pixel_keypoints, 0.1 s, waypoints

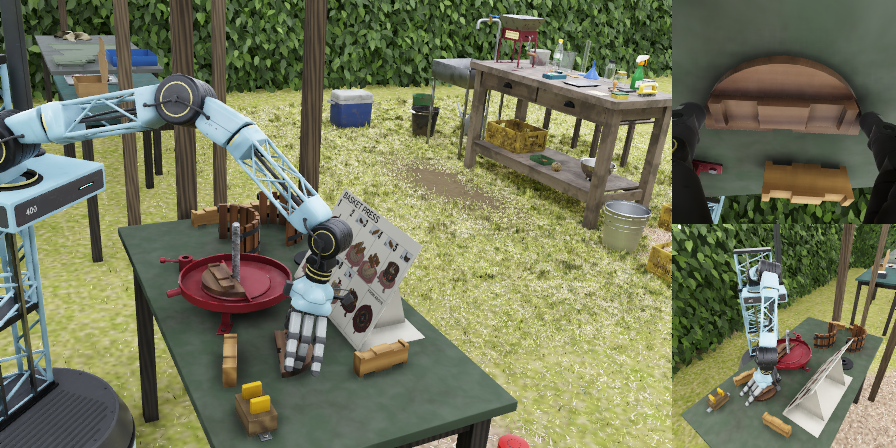R -99 278 1581, -31 89 34, 17 40 -90, 149, tips 0 -87 176, 30 124 157, 0 85 178, -30 123 159. Base. Camera 909, 6 -92 -38

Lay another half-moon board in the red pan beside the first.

R473610501454645502462708498t500500500i500499501m500501500r500502498 B499500500
